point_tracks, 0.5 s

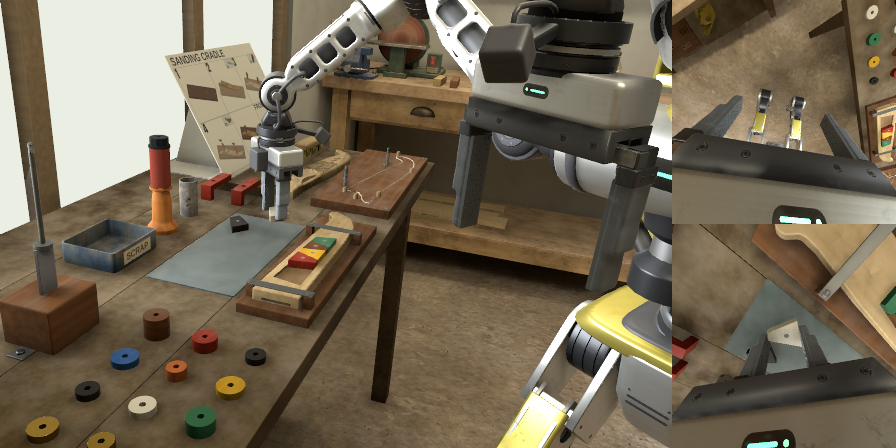R -111 -29 1082, -7 93 37, 54 35 -77, 41. L 139 10 431, -7 92 38, -58 -34 74, 110. Camera 439, 7 -92 -37
0: (275.7, 142.3, 1.037)
1: (266.1, 201.6, 1.105)
2: (281.7, 212.6, 1.058)
10: (562.2, 67.3, 0.386)
11: (461.3, 208.0, 0.479)
12: (609.8, 273.9, 0.383)

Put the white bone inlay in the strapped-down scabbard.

0: (285.3, 146.0, 0.939)
1: (271.8, 212.6, 0.999)
2: (294.2, 221.2, 0.970)
10: (561.7, 67.4, 0.386)
11: (460.9, 208.1, 0.479)
12: (609.4, 273.9, 0.383)
